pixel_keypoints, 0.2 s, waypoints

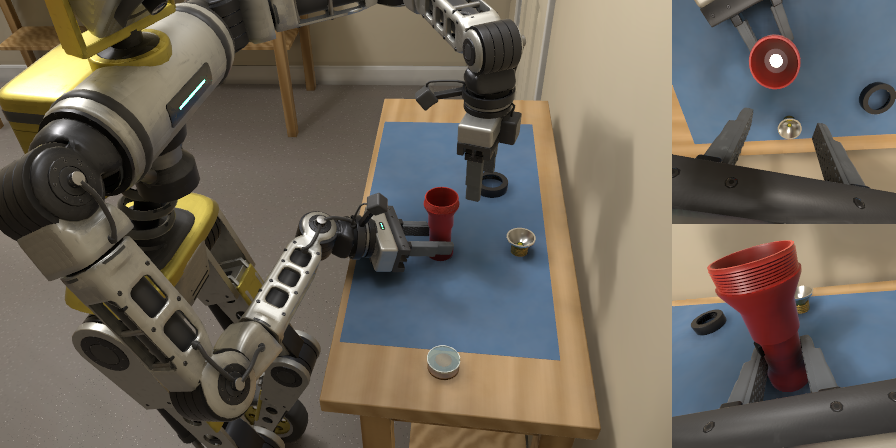R 170 24 1014, 97 2 25, 18 63 -75, 34. L 216 -68 929, 8 75 65, 44 -61 65, 64. Base. Camera 725, -8 -75 -65

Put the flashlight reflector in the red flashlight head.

R533519500601515487605526513 L668333503657410508664464496 B500500500
